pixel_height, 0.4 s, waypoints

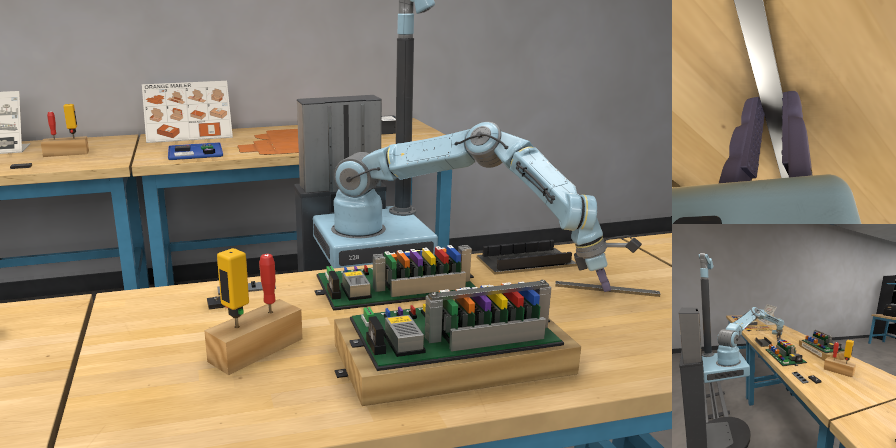R 629 669 1429, 40 91 -12, -28 0 -96, 17. Base. Camera 686, -1 33 94, 100 2 0

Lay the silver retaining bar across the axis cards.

R573234144501488500483
